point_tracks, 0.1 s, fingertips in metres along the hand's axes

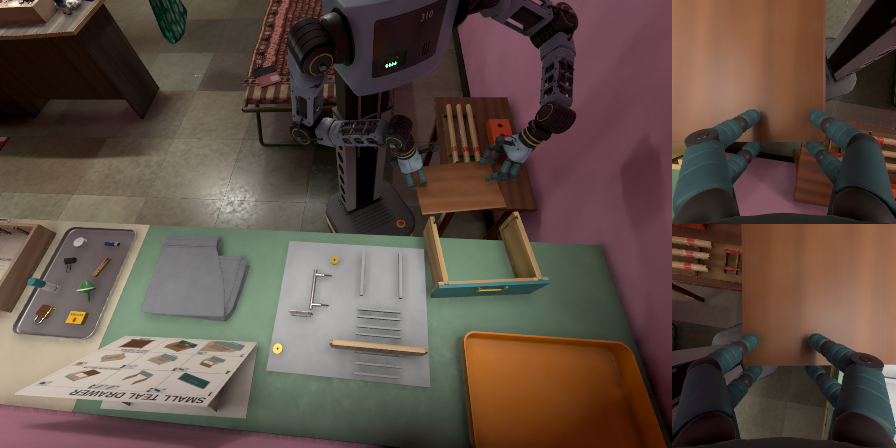R 261 -152 969, 45 41 80, 7 87 -48, 50, tips 19 -33 131, 19 33 131, -19 33 131, -19 -33 131. L 496 -173 963, -34 47 81, -6 -87 48, 50, tips 19 33 131, 19 -33 131, -19 -33 130, -19 33 131. Base. Camera 947, -6 -47 -88
0: (406.5, 153.9, 0.873)
1: (413.9, 167.3, 0.986)
2: (418.2, 184.7, 0.952)
3 thumb: (0.019, -0.033, 0.131)
4 index: (0.019, 0.033, 0.131)
5 middle: (-0.019, 0.033, 0.131)
6 ring: (-0.019, -0.033, 0.131)
10: (521.3, 143.2, 0.866)
11: (486.2, 160.5, 0.980)
12: (493.1, 177.8, 0.946)
13 thumb: (0.019, 0.033, 0.131)
14 index: (0.019, -0.033, 0.131)
15 middle: (-0.019, -0.033, 0.130)
16 ring: (-0.019, 0.033, 0.131)
base: (0.000, 0.000, 0.000)

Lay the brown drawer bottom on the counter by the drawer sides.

0: (418.8, 148.3, 0.898)
1: (425.7, 162.0, 1.009)
2: (429.6, 178.9, 0.976)
3 thumb: (0.019, -0.033, 0.130)
5 middle: (-0.019, 0.034, 0.131)
6 ring: (-0.019, -0.035, 0.132)
10: (529.6, 140.7, 0.888)
11: (494.2, 157.6, 1.002)
12: (500.7, 174.4, 0.968)
15 middle: (-0.019, -0.034, 0.131)
16 ring: (-0.019, 0.034, 0.131)
